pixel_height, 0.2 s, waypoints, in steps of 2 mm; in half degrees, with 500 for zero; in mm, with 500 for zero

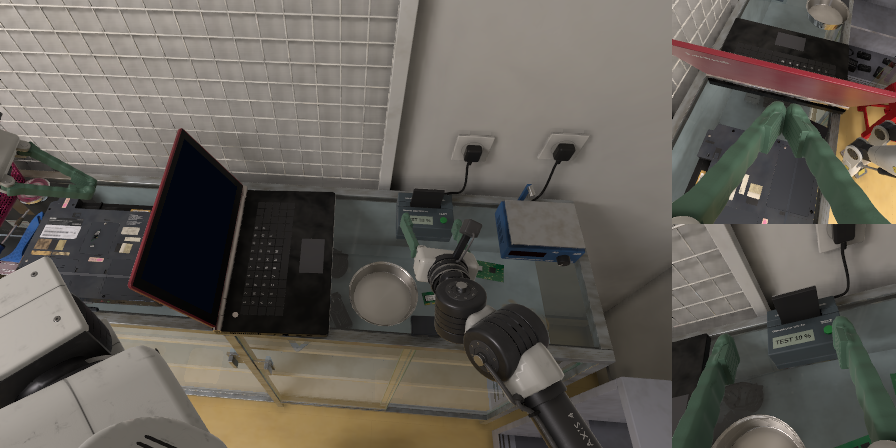R 180 723 451, 2 46 89, 99 11 -8, 90. L -456 607 464, 79 62 5, 5 1 -100, 0. Camera 1850, -1 85 53, 100 1 0

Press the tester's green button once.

done
